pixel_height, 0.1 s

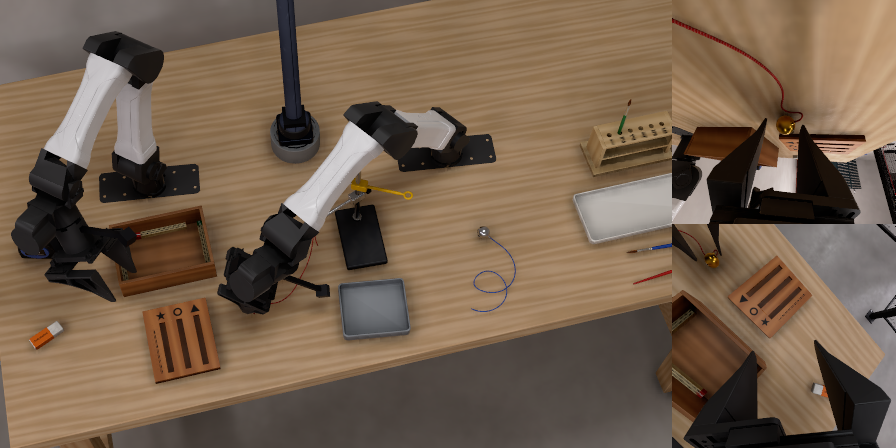R -381 1797 876, 33 85 -42, -34 -31 -89, 75. L -158 1898 888, -56 83 8, -16 -2 -99, 43. Camera 1922, 0 88 48, 100 0 0

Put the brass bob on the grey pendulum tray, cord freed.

L247301014500500500500
